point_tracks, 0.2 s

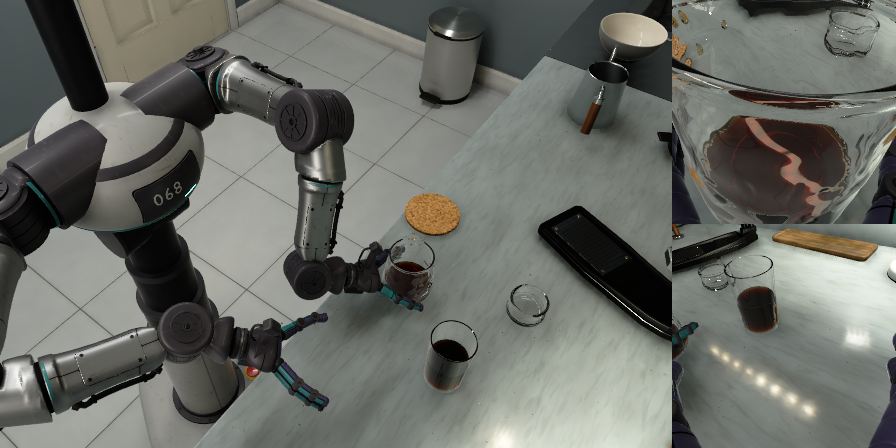R -16 167 700, 94 23 26, -1 76 -65, 83, tips 0 -58 91, 8 57 92, -8 57 92. L 115 86 898, 92 8 39, 21 75 -63, 83, tips 0 55 93, 8 -54 94, -8 -54 94. Camera 776, 1 -65 -76
0: (226.8, 340.5, 0.668)
1: (323.2, 321.2, 0.733)
2: (321.4, 397.7, 0.667)
3: (0.000, -0.058, 0.091)
4: (0.008, 0.057, 0.092)
5: (-0.008, 0.057, 0.092)
10: (338.5, 273.8, 0.851)
11: (417.2, 304.1, 0.866)
12: (398.5, 251.7, 0.931)
13: (0.000, 0.055, 0.093)
14: (0.008, -0.054, 0.094)
15: (-0.008, -0.054, 0.094)

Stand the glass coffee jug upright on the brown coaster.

0: (226.9, 340.4, 0.669)
1: (323.2, 321.2, 0.734)
2: (321.4, 397.6, 0.667)
5: (-0.008, 0.058, 0.092)
10: (340.2, 274.1, 0.852)
11: (418.8, 304.5, 0.867)
12: (400.0, 252.1, 0.932)
